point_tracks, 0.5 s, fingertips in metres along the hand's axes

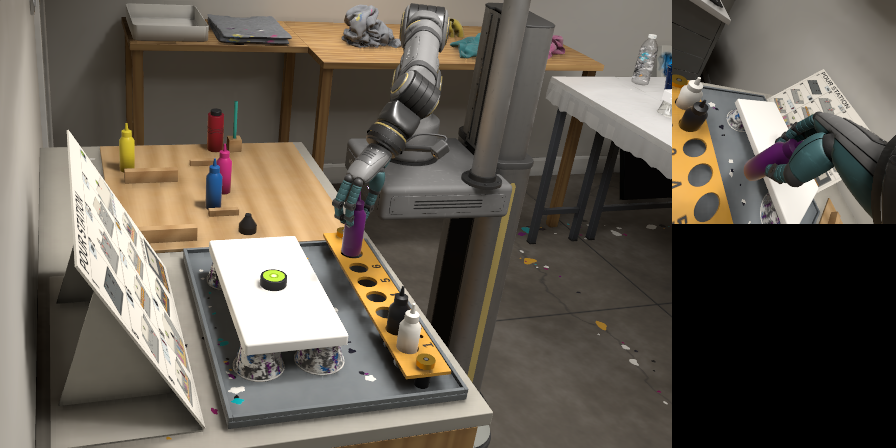R 32 -11 1275, -18 91 37, -66 17 -73, 25, tips 12 20 104, 18 58 105, 3 57 105. Base. Camera 741, 10 -89 -45
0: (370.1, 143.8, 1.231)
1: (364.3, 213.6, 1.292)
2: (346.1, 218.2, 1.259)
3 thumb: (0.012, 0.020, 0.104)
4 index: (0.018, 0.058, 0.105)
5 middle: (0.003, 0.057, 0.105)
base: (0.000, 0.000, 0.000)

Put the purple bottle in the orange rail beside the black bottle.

0: (408.7, 195.1, 1.204)
1: (398.2, 265.3, 1.259)
2: (387.9, 270.0, 1.235)
3 thumb: (0.014, 0.041, 0.098)
4 index: (0.017, 0.045, 0.101)
5 middle: (0.004, 0.051, 0.103)
